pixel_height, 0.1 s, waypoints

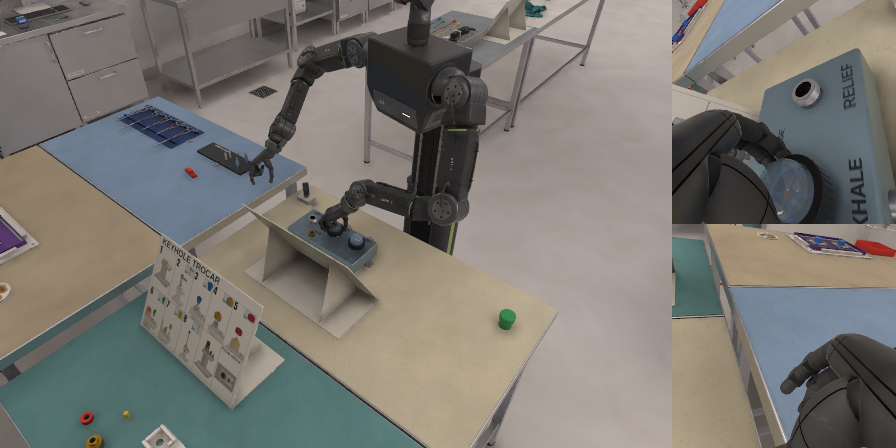R -285 993 1426, 7 88 -46, -99 0 -15, 32, tips 13 8 104, 13 70 105, 5 37 62, -8 34 55, -18 33 50. L -24 1081 1262, 1 100 -1, 99 -1 -14, 52, tips 13 -7 104, 20 -71 105, 5 -71 105, -8 -36 47, -18 -35 43. Base. Camera 1154, -1 64 76, 100 2 0

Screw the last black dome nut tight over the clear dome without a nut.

R261180160500500500500t500500500i500501500m500500500r500500500l500500499 L334227072502584500486t502479497i499510499m500511498r500500500l501501501 B500500500
